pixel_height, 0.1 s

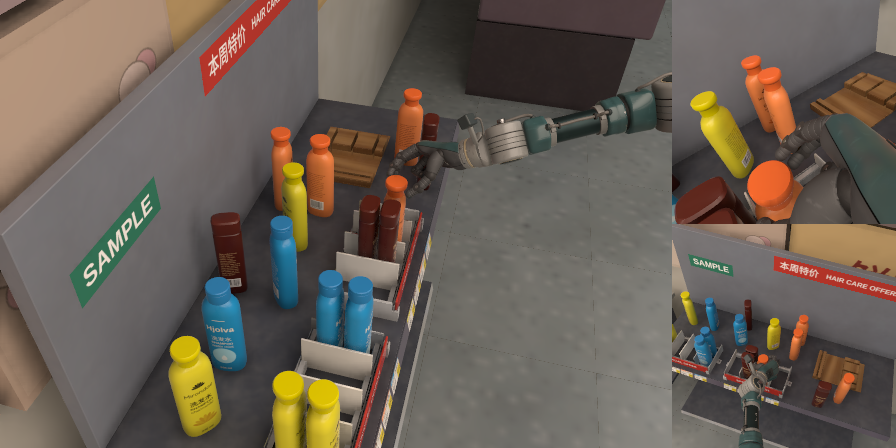R 145 769 1021, -68 66 -32, -42 0 91, 55, tips 15 12 124, 24 81 125, 6 81 125, -10 40 64, -22 40 59. Base. Camera 975, 1 65 76, 100 -1 0

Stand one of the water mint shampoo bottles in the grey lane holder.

R403179210500500500502t500500500i500501500m500501500r500500501l500500500 B500500500
